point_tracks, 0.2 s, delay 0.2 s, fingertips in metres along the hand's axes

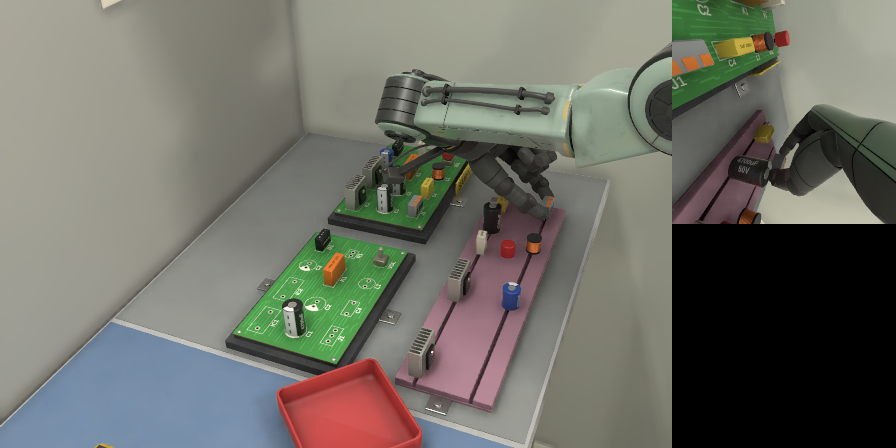R 290 -35 1017, 69 72 11, 43 -53 73, 14, tips 21 32 149, 21 77 150, 8 53 82, -14 49 72. Base. Camera 603, -7 -83 -56
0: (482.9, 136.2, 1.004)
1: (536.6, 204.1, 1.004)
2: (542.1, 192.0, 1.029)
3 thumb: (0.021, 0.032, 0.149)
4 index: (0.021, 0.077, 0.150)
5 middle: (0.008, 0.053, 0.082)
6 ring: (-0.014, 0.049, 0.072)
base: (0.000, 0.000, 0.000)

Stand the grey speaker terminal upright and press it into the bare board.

0: (483.0, 140.8, 1.007)
1: (537.8, 205.8, 1.013)
2: (541.0, 198.7, 1.027)
3 thumb: (0.021, 0.036, 0.147)
4 index: (0.021, 0.074, 0.150)
